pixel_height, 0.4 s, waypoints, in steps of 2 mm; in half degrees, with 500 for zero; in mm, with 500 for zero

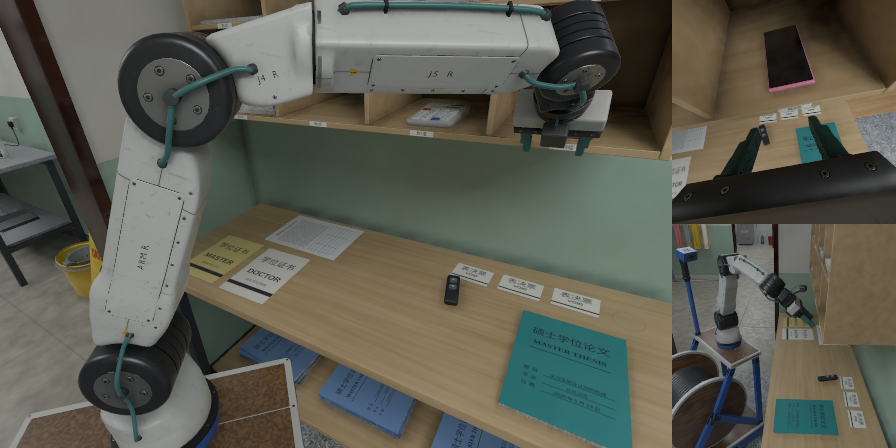R 348 199 601, 38 69 62, 86 -1 -51, 66. Camera 1468, -3 48 88, 100 6 0

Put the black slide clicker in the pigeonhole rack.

R504208562498491502500
